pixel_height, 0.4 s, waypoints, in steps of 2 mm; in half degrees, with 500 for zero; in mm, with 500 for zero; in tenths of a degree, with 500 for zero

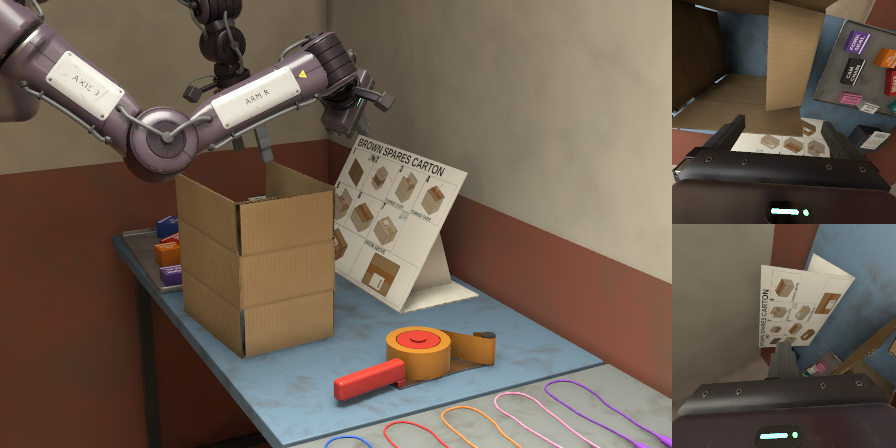R 45 315 1591, 29 62 73, -38 78 -50, 0. L -163 375 1687, 21 97 12, -52 1 85, 110. Base. Camera 1511, 0 30 96, 100 1 0

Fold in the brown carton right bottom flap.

R328183562479505550500 L251149568 B500500500
